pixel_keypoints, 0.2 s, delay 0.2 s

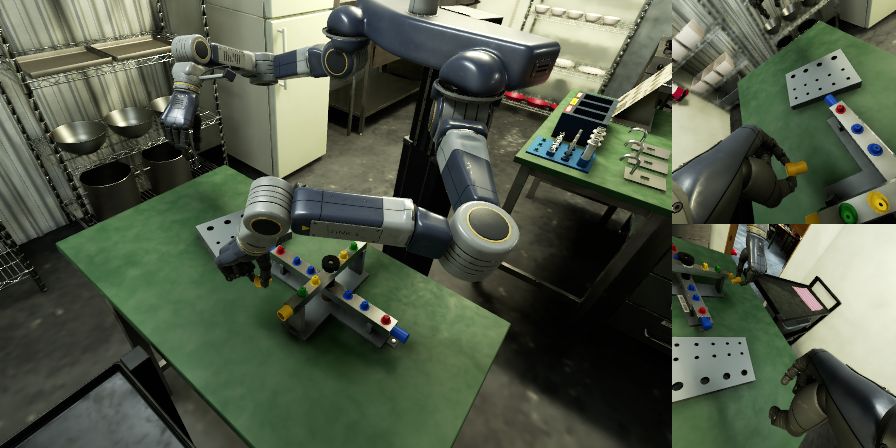R -361 -184 917, -6 77 64, -15 63 -77, 21, tips 15 22 124, 15 72 125, 6 44 74, -10 40 66, -21 39 60. L -153 107 708, 14 80 59, 83 23 -51, 7, tips 16 -31 124, 17 -62 125, 7 -45 63, -11 -43 56, -22 -42 51. Base. Camera 1527, 6 -77 -64

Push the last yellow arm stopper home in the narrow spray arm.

R347321500359385497354395503t500500500i500500500m500500500r500500499l500500500 L389584401426641432419635429t504469486i504531485m500500500r500500500l501501500 B500500500
